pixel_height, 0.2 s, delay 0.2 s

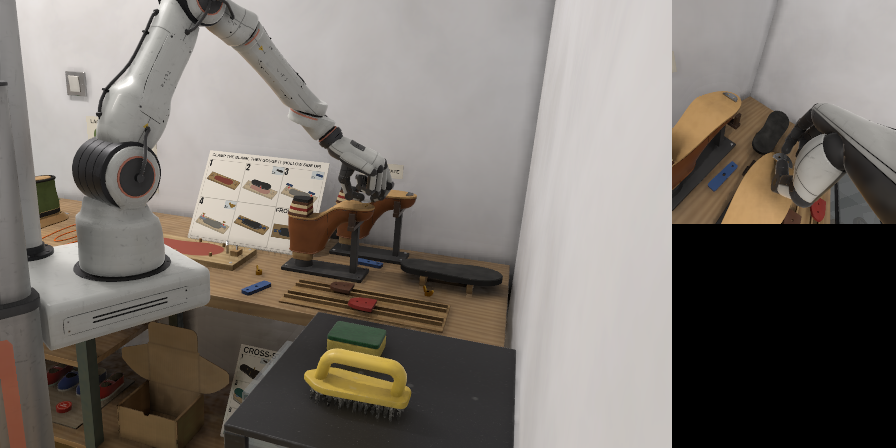R 103 363 1415, 13 98 15, 97 -9 -20, 3, tips 24 48 155, 25 82 157, 9 62 96, -14 59 85, -31 58 77. Base. Camera 577, 1 29 96, 100 -5 0

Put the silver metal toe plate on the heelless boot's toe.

R367206204501500499497t500502499i500498499m500500500r500500500l500500500
